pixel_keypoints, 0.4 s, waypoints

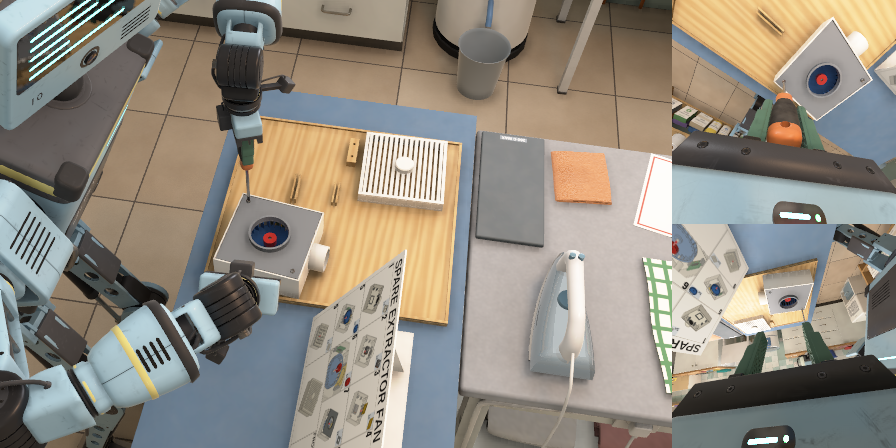R -135 91 1348, 3 -8 100, -99 -11 2, 50. L -168 -136 1616, -4 60 80, 26 77 -58, 32. Base. Camera 1434, 4 -60 -80

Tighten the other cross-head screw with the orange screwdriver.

R401605500 L406324502410398508408386497 B500500500
